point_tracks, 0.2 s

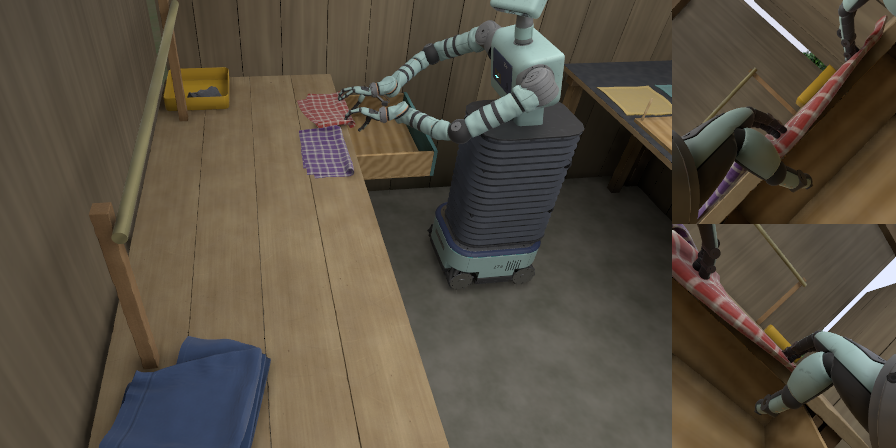R 48 -528 2295, -69 61 40, -71 -46 -54, 68, tips 13 -1 105, 17 79 107, 4 79 105. L 73 -416 2171, -69 53 49, 72 53 45, 66, tips 13 0 104, 17 -78 105, 3 -80 105. Base. Camera 1893, 4 -75 -66
0: (365.4, 82.9, 2.247)
1: (352.8, 108.1, 2.318)
2: (338.8, 96.5, 2.271)
3: (0.013, -0.001, 0.105)
4: (0.017, 0.079, 0.107)
5: (0.004, 0.079, 0.105)
10: (373.7, 103.8, 2.113)
11: (359.9, 128.8, 2.191)
12: (345.2, 116.1, 2.152)
13: (0.013, 0.000, 0.104)
14: (0.017, -0.078, 0.105)
15: (0.003, -0.080, 0.105)
base: (0.000, 0.000, 0.000)

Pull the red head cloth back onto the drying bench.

0: (365.0, 82.5, 2.246)
1: (352.0, 107.5, 2.315)
2: (338.8, 96.5, 2.271)
3: (0.013, 0.004, 0.105)
4: (0.017, 0.085, 0.105)
5: (0.004, 0.074, 0.105)
10: (373.1, 103.6, 2.113)
11: (358.5, 128.0, 2.188)
12: (345.5, 116.7, 2.154)
13: (0.013, -0.006, 0.104)
14: (0.018, -0.072, 0.105)
15: (0.003, -0.075, 0.105)
